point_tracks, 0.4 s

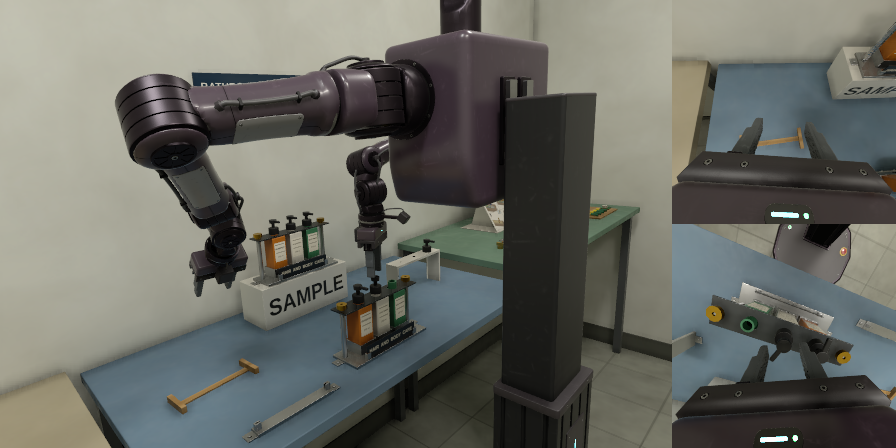R 101 120 1159, 7 97 22, -38 23 -90, 44. L -281 143 1005, -32 65 69, 82 -18 55, 60. Base. Camera 589, -7 -97 -22
0: (371.1, 224.3, 1.132)
1: (376.8, 264.6, 1.188)
2: (369.5, 272.5, 1.130)
10: (219.5, 253.9, 0.923)
11: (228.9, 281.2, 1.027)
12: (195.1, 290.1, 0.983)
base: (0.000, 0.000, 0.000)

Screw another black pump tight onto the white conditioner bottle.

0: (370.8, 224.1, 1.132)
1: (366.7, 265.2, 1.186)
2: (380.0, 271.3, 1.131)
10: (219.4, 254.1, 0.923)
11: (228.8, 281.5, 1.027)
12: (195.0, 290.3, 0.983)
